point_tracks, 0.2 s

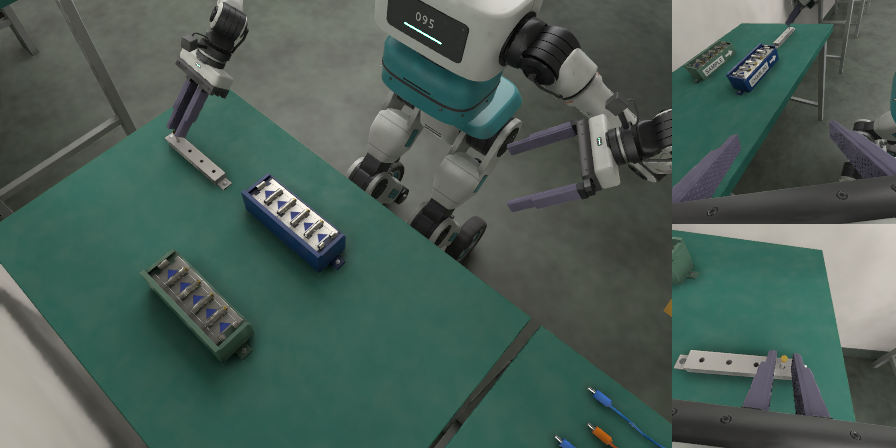R -355 -216 1164, -52 78 35, -69 -62 38, 22. L 334 -90 966, -78 22 58, 19 -81 56, 128. Base. Camera 1790, -1 -52 -86
0: (199.4, 79.7, 1.122)
1: (182.0, 132.0, 1.156)
2: (171.3, 121.6, 1.172)
10: (583.0, 155.2, 0.896)
11: (514.3, 145.5, 1.007)
12: (514.8, 206.0, 0.925)
base: (0.000, 0.000, 0.000)

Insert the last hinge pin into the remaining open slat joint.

0: (200.0, 81.7, 1.128)
1: (182.7, 133.7, 1.161)
2: (172.0, 123.4, 1.177)
10: (583.1, 155.2, 0.895)
11: (514.4, 145.5, 1.007)
12: (515.0, 206.0, 0.924)
